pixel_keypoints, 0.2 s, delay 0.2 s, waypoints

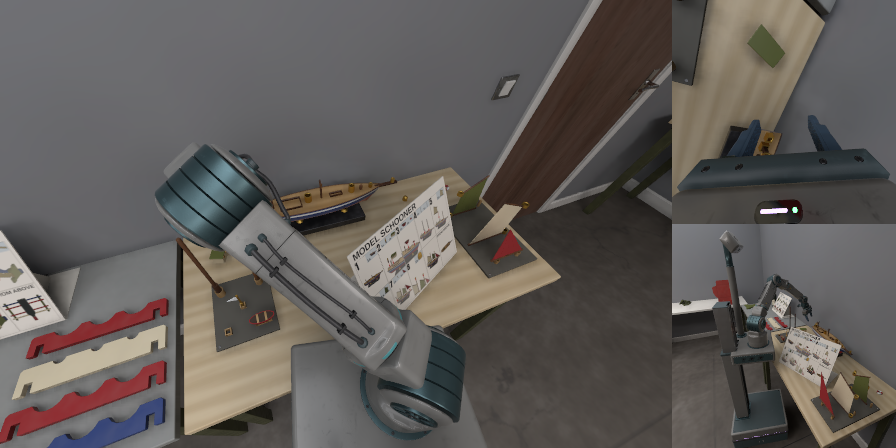R -326 -48 818, -18 29 94, -73 -68 6, 68. Base. Head -7 51. Camera 802, 0 -63 -78

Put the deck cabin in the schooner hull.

R382456502405489506379471497 B501500500 E500499
